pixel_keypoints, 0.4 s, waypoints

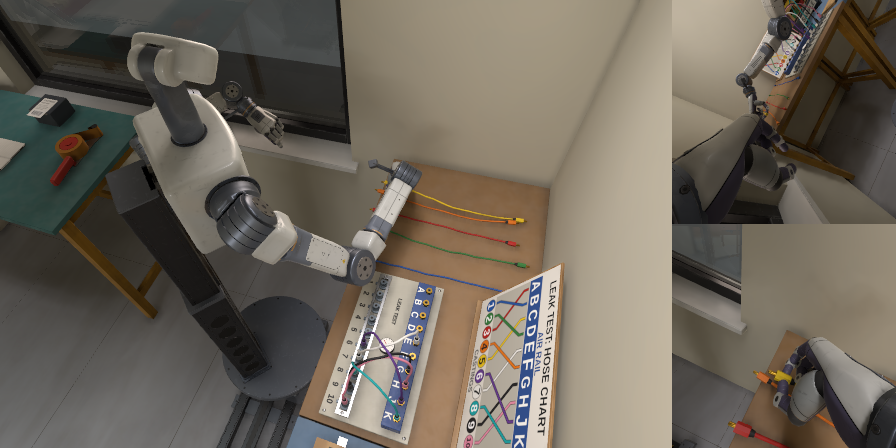R 179 -130 1497, -22 49 84, 31 -79 53, 0, tips 18 35 106, 18 57 108, 6 44 64, -10 41 57, -22 42 52. L -209 -286 1569, 46 52 72, -61 -41 68, 11, tips 15 -29 124, 15 -65 125, 7 -44 74, -10 -40 66, -21 -39 59. Base. Camera 1203, -8 -58 -81

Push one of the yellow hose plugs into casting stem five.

R564409500551446498552436502t503524482i506474480m500501499r499501499l500500500 L421344500439378498442380502t500500500i500499500m500500500r500500500l500500500 B500500453
